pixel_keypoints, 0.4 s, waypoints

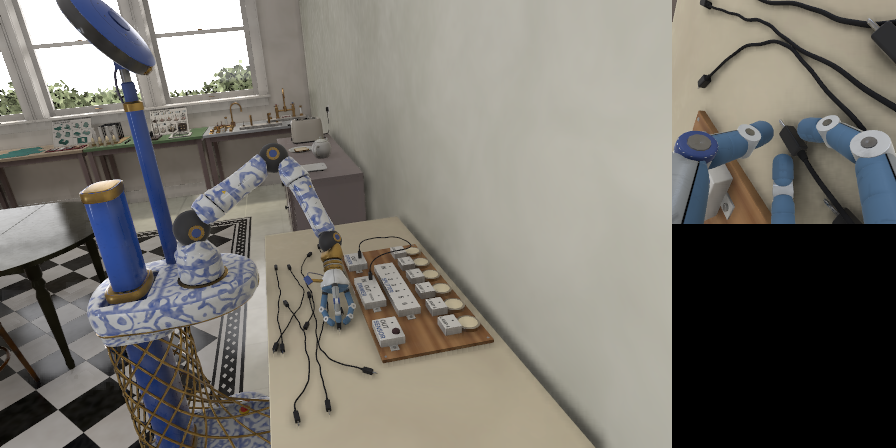R 8 278 1248, 10 89 -45, 4 45 89, 25, tips 0 -18 146, 19 10 147, -19 10 146. Base. Camera 750, -9 -92 -38

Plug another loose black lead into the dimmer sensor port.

R498580498501634495502642501t500498500i499500500m500501500 B500500500
